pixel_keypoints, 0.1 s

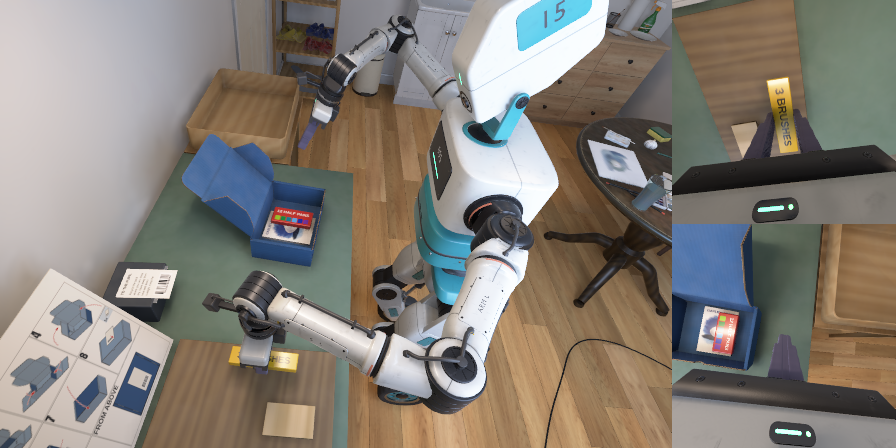R -100 -243 1082, -45 57 69, 9 -74 67, 0. L -150 280 744, -12 65 75, 8 -74 66, 34. Base. Camera 826, 11 -66 -74

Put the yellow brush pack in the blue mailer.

R483333500 L427629479432654479427688483
